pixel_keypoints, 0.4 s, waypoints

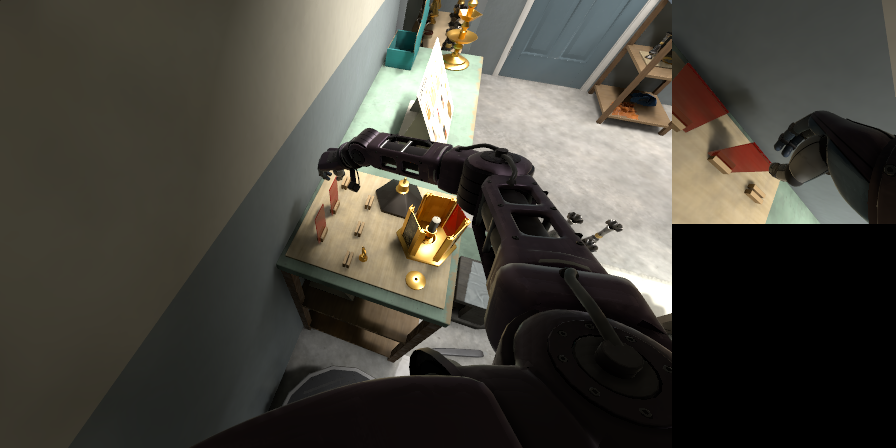R -7 -133 764, 12 26 96, -94 -28 20, 15, tips 12 26 104, 20 53 105, 6 53 105, -8 33 56, -18 33 50. Base. Head -18 56. Camera 719, 0 -56 -83

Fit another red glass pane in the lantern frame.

R490403518500436516492432514t500499500i500500500m500500500r500500500l500500500 B500500500 E501500
